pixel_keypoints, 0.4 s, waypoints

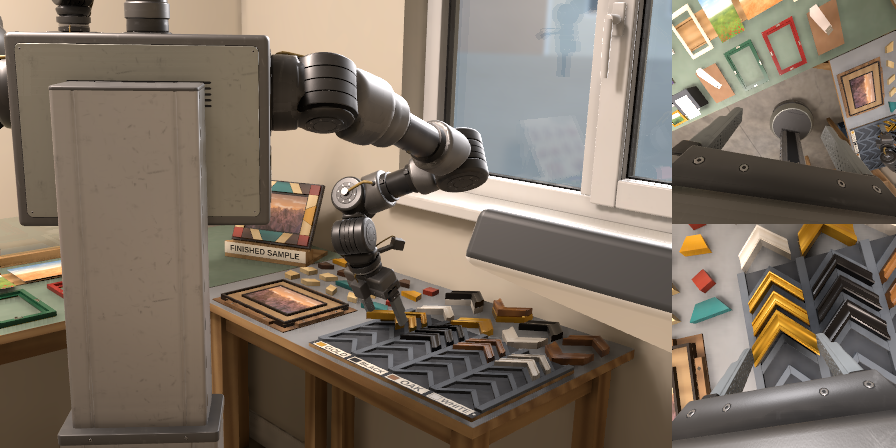R 105 190 1673, 33 80 51, 66 18 -72, 87. L -553 -287 1677, -1 97 23, 100 0 8, 110. Base. Camera 619, 2 -97 -23

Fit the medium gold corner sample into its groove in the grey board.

R529574501532629499563647503 L239212500 B500500500
